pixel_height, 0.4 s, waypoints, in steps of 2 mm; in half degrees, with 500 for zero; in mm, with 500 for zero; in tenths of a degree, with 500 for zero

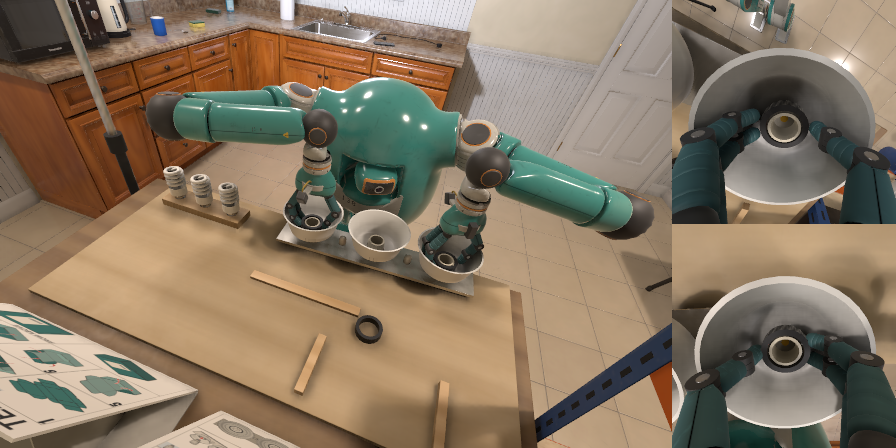R -8 504 586, 0 100 0, -96 0 29, 45, tips 0 -30 145, 12 31 146, -12 32 146. L 295 506 491, 1 100 0, 100 -1 9, 54, tips 0 37 145, 12 -34 146, -12 -34 147. Base. Camera 1462, 6 65 75, 100 -9 0

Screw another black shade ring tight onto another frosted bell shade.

R312220479500541500485t500511497i500489498m500489498 L445258478500459500502t500500500i500498500m500500500 B500500500
